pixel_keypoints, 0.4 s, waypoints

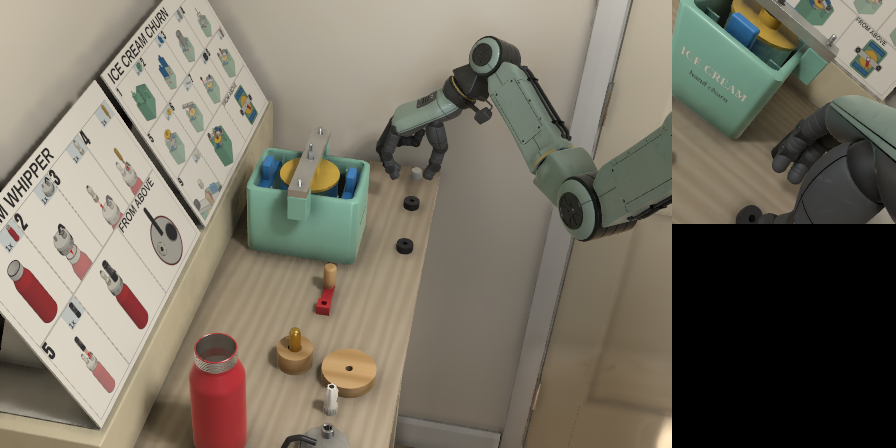R 141 -101 1762, -4 80 60, -99 -11 9, 42, tips 19 26 148, 30 87 149, 8 86 149, -13 48 79. Camera 1068, 4 -80 -60

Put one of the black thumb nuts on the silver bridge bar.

R583365518592447518562443517t500501500i500500500m500500500r500500500
